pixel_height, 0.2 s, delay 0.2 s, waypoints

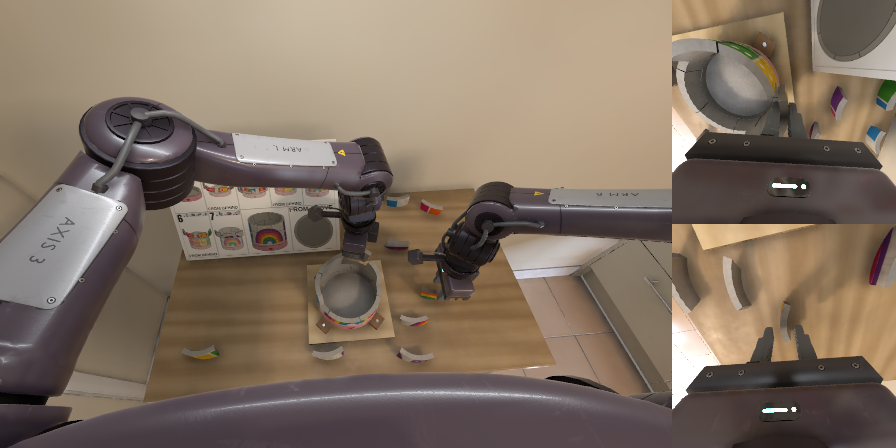R 244 636 254, 3 100 0, 0 0 100, 30. L 43 599 332, 0 100 0, 17 0 99, 10. Base. Camera 699, 0 82 57, 100 0 0

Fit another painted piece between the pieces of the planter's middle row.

R439287064500500501500 L353252099500501500490 B500500500
